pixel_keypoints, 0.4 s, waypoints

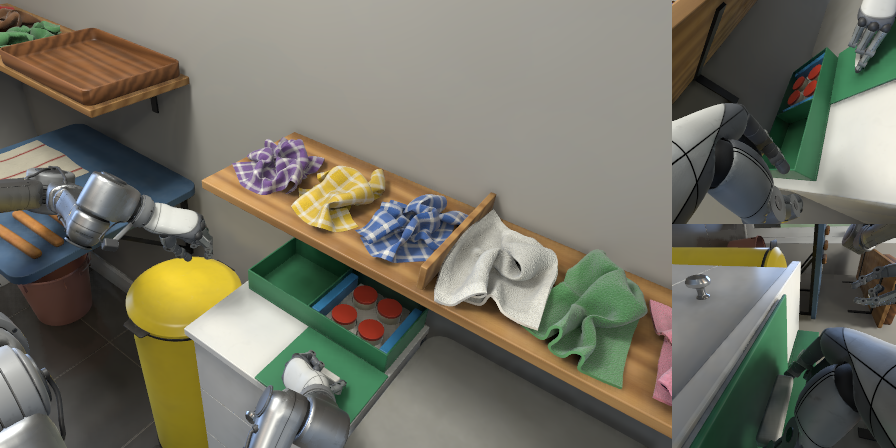R -29 300 1045, 42 8 90, -79 -45 41, 51, tips 11 6 135, 16 100 137, 7 47 78, -11 44 69. L -300 68 1123, 12 60 79, -99 13 5, 14, tips 15 -29 134, 16 -72 136, 7 -47 80, -11 -43 71. Base. Camera 1637, 7 -80 -60

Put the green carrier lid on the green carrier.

R455740501500741499468704503t498491498i500505498m500500503r500500503 L341495500352547500370544500t499500500i501500500m500500500r500500500
